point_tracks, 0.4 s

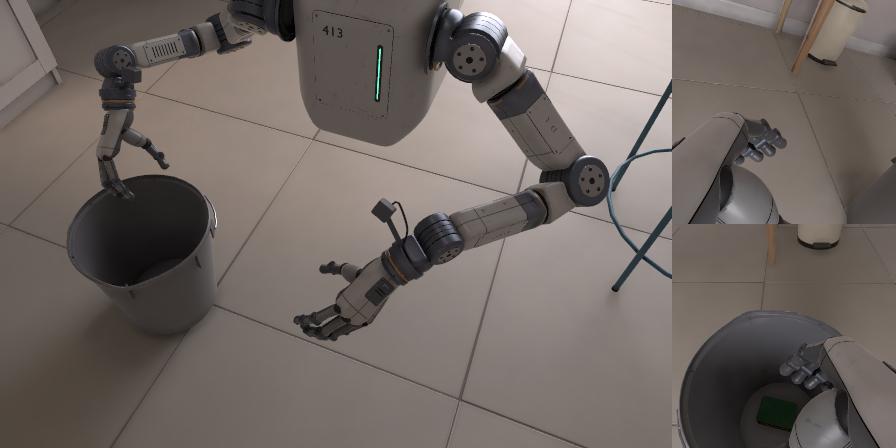R -372 -89 1042, 51 72 48, -63 69 -36, 74, tips 15 2 124, 21 92 125, 4 92 125, -13 93 121, -27 92 108. L -34 115 866, -72 9 69, 35 -80 48, 83, tips 15 3 124, 21 -96 125, 4 -96 125, -12 -97 122, -28 -97 106. Camera 1079, -1 -63 -78
0: (100.3, 128.2, 0.984)
1: (162.5, 162.0, 1.059)
2: (125.6, 193.7, 1.025)
3: (0.015, 0.002, 0.124)
4: (0.021, 0.092, 0.125)
5: (0.004, 0.092, 0.125)
6: (-0.013, 0.093, 0.121)
7: (-0.027, 0.092, 0.108)
10: (370.7, 293.9, 0.783)
11: (325.5, 267.1, 0.891)
12: (301.7, 322.6, 0.841)
13: (0.015, 0.003, 0.124)
14: (0.021, -0.096, 0.125)
15: (0.004, -0.096, 0.125)
16: (-0.012, -0.097, 0.122)
17: (-0.028, -0.097, 0.106)

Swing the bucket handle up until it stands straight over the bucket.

0: (126.2, 94.1, 1.088)
1: (182.6, 129.2, 1.116)
2: (144.3, 154.9, 1.089)
5: (0.004, 0.091, 0.125)
6: (-0.012, 0.094, 0.121)
7: (-0.028, 0.094, 0.108)
10: (370.6, 293.8, 0.783)
11: (325.5, 267.2, 0.891)
12: (301.7, 322.5, 0.841)
13: (0.015, 0.002, 0.124)
